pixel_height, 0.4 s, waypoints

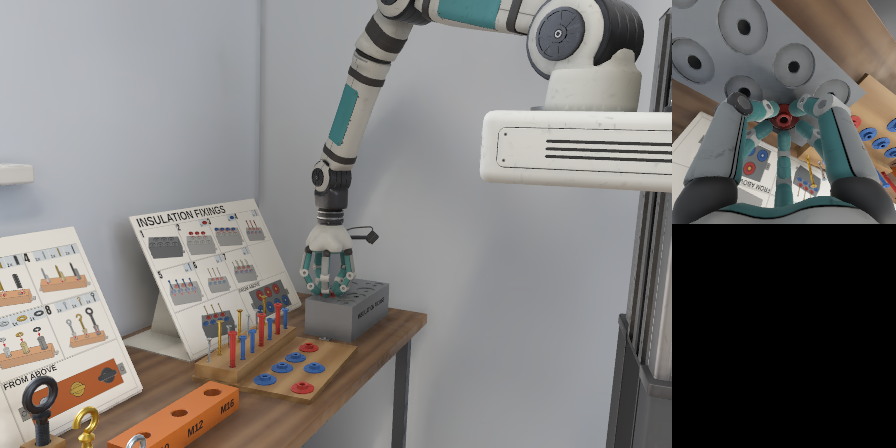R -7 340 1226, 0 100 0, -69 0 -73, 31, tips 0 -23 145, 23 -7 145, 14 19 145, -14 19 145, -22 -7 146. Base. Camera 432, 0 15 99, 100 -3 0

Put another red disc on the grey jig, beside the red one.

R327280112500500500512t500494502i504499502m504506502r498504502l495499502 B500500500
